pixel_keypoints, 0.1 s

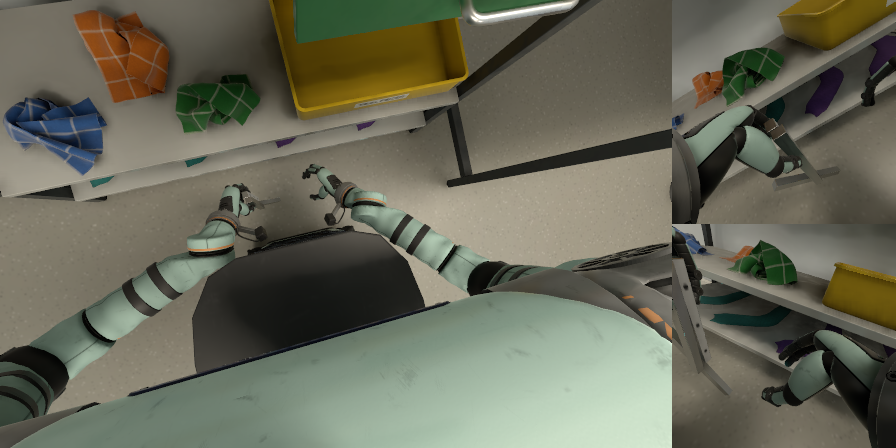R -72 -103 715, -62 13 77, -29 -95 -7, 44, tips 12 11 104, 18 67 105, 3 68 105. L -214 -61 650, 18 -7 98, 31 95 1, 14, tips 12 -22 104, 12 -58 105, 5 -38 52. Base. Head -15 62. Camera 1006, 13 4 -99

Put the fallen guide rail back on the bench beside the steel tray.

R488429519464465508456428507t500500500i500500500m500500500 L382458463415467470411454470t505468486i506532485m500500501 B500500500
